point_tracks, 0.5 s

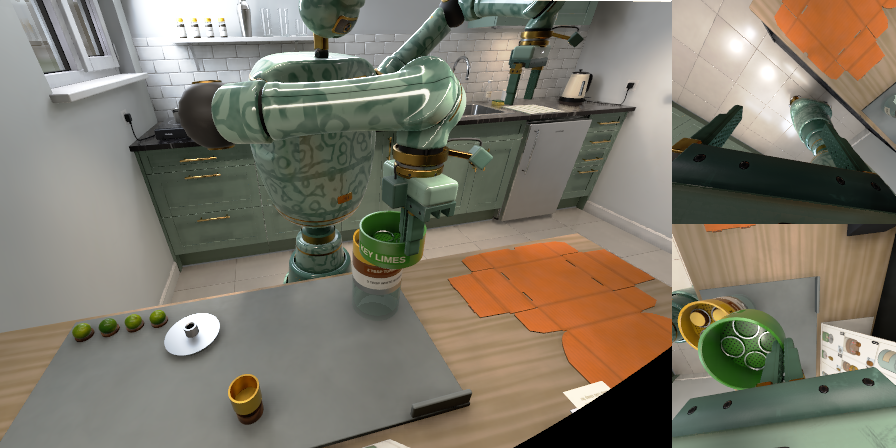R 113 32 466, 3 86 50, 35 46 -81, 4. L 499 -345 824, 2 86 51, -76 34 -54, 110. Base. Camera 1366, -2 -86 -51
0: (417.0, 169.4, 0.406)
1: (404.2, 239.9, 0.476)
2: (412.8, 247.9, 0.456)
10: (532.4, 45.0, 0.762)
11: (507.8, 99.1, 0.788)
12: (528.6, 93.5, 0.859)
base: (0.000, 0.000, 0.000)

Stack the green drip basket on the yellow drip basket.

0: (414.3, 152.6, 0.478)
1: (402.1, 217.0, 0.545)
2: (412.6, 220.2, 0.534)
10: (532.4, 45.1, 0.763)
11: (507.7, 99.1, 0.789)
12: (528.5, 93.6, 0.859)
